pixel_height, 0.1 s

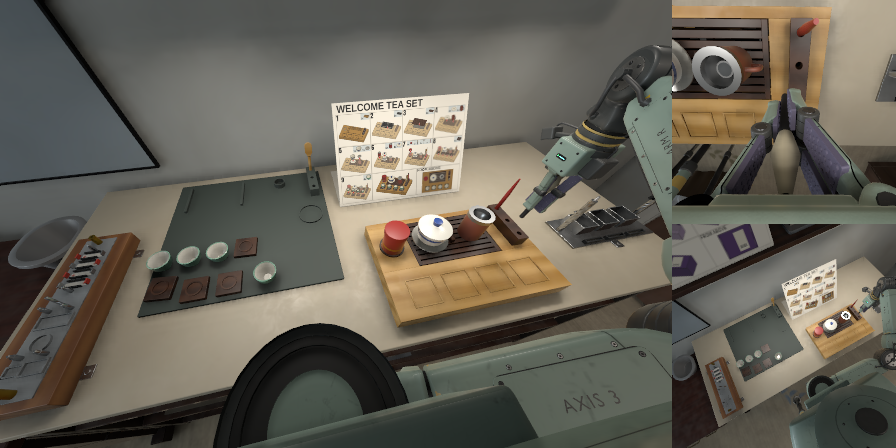R 449 354 362, -1 100 0, 98 1 20, 6. Base. Head -11 50. Camera 529, 0 77 64, 100 0 0

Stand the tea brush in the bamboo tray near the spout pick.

R537213143500500499494
